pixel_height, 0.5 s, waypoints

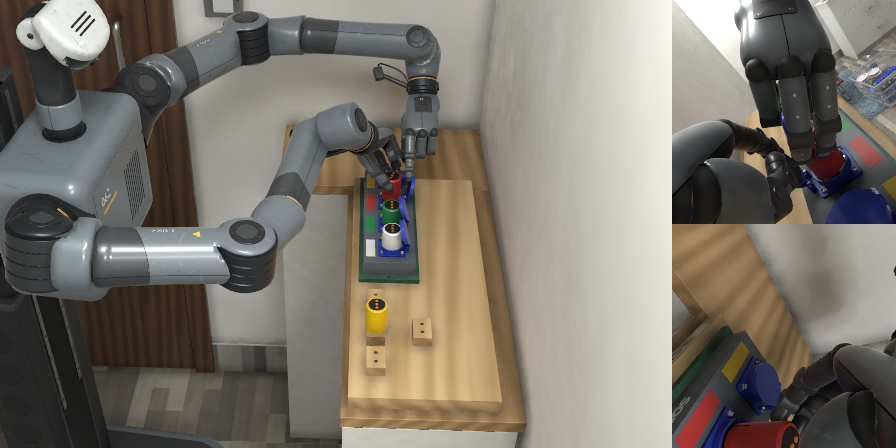R 111 1046 1419, 47 88 -8, 14 1 99, 28, tips 17 24 123, 25 69 124, 6 69 124, -14 43 56. L 162 1055 1482, -1 98 -20, 0 20 98, 0, tips 35 -77 95, 30 -112 120, 6 -40 64, -13 -38 59. Base. Camera 1175, 0 63 77, 100 -1 0

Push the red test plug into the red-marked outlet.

R388177129500500500485t505539484i499481494m500480492r500500500 L412162120500500500500t500499499i500502500m500500502r500500501 B500500500
